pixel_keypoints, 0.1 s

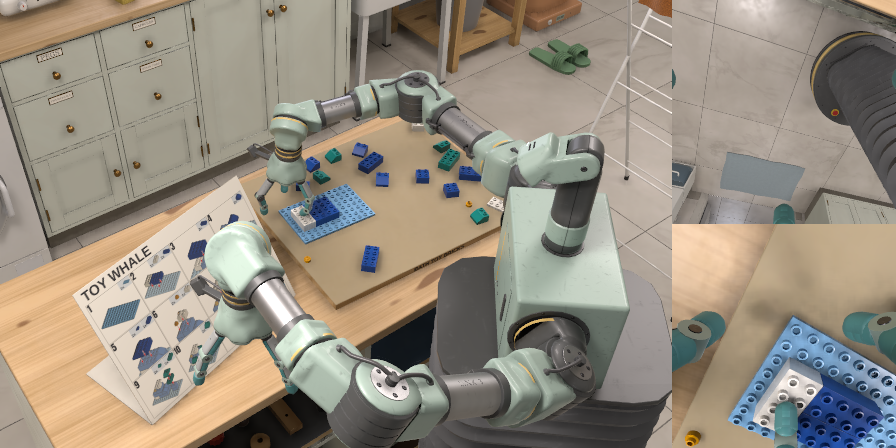R -121 -49 1961, -10 70 70, 85 -31 43, 85, tips 0 -51 147, 44 26 146, -42 26 147. L -134 212 1313, -1 73 69, 10 -68 73, 142, tips 0 82 147, 71 -41 147, -71 -41 147. Base. Camera 2253, 1 -73 -68

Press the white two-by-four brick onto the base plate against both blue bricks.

R452406497426473497468453499t500500500i500500500m493498503 L408625501422641501404765501 B500500500
